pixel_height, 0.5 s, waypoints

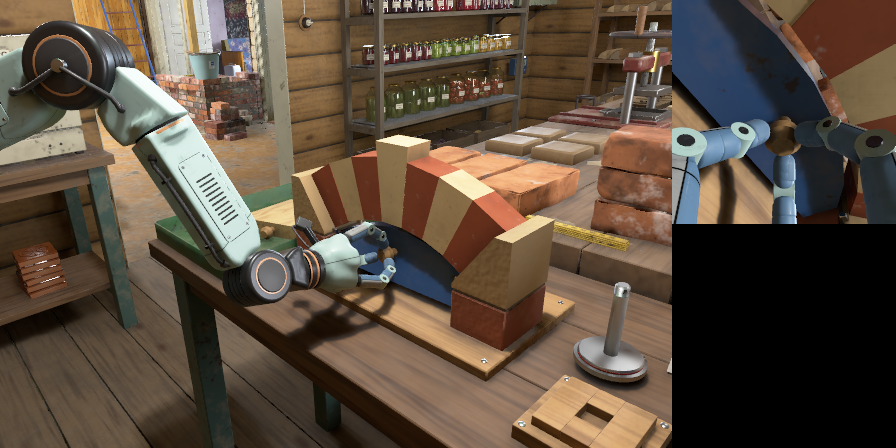R 61 379 793, 73 19 65, 65 -49 -58, 22, tips 0 -21 144, 16 9 143, -16 9 143. Base. Camera 454, -2 37 93, 100 4 0

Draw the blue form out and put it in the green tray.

R382254074500498500521t500492503i512507505m490505504 B500500500
